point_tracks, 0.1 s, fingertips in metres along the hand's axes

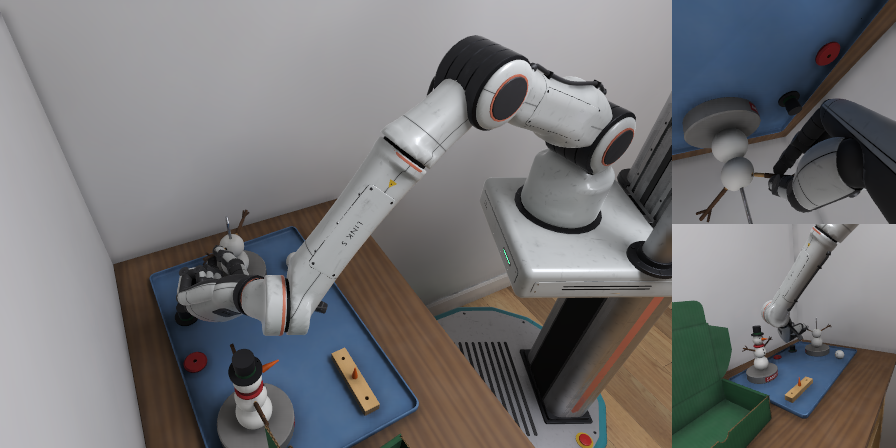R -238 68 925, -35 -60 72, -67 70 26, 0, tips 22 53 176, 23 76 178, 9 64 89, -14 61 80, -31 59 72. Base. Camera 814, 1 -74 -67
0: (224.5, 301.3, 0.838)
1: (216.7, 254.1, 0.922)
2: (210.6, 261.0, 0.927)
3 thumb: (0.022, 0.053, 0.176)
4 index: (0.023, 0.076, 0.178)
5 middle: (0.009, 0.064, 0.089)
6 ring: (-0.014, 0.061, 0.080)
7 little: (-0.031, 0.059, 0.072)
base: (0.000, 0.000, 0.000)

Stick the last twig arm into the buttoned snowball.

0: (226.3, 300.3, 0.842)
1: (218.3, 253.3, 0.926)
2: (212.1, 260.3, 0.932)
3 thumb: (0.024, 0.063, 0.173)
4 index: (0.025, 0.066, 0.175)
5 middle: (0.009, 0.063, 0.089)
6 ring: (-0.014, 0.061, 0.079)
7 little: (-0.030, 0.059, 0.073)
